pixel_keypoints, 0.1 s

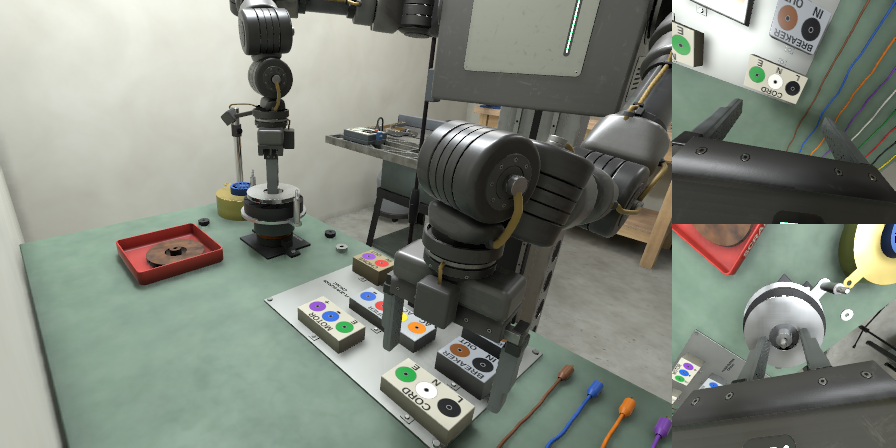R -131 -83 824, -3 92 40, -10 -40 91, 44. L 108 146 410, -3 92 40, 74 29 -60, 110. Base. Camera 1253, 3 -92 -40

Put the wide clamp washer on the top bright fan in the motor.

R435336493436431493437418493 L620557500 B500500500
